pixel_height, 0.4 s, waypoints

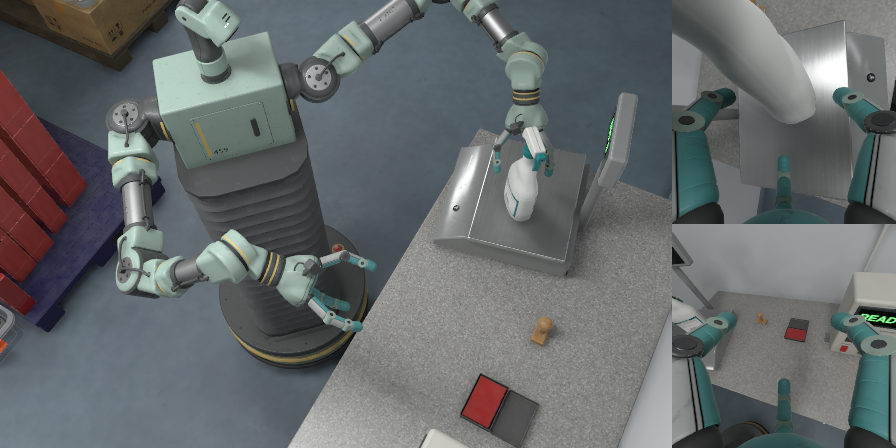R -72 1107 498, 87 45 -18, -43 53 -73, 115, tips 0 -66 147, 57 33 147, -57 33 147. L 325 1298 912, 4 82 -57, -100 0 -7, 118, tips 0 68 147, 57 -34 146, -58 -34 147. Camera 1497, -8 86 51, 100 10 0

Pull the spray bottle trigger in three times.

R355298390500500500501t500500500i500500500m500500500 L519128241500500500501t500501500i500500500m500500500
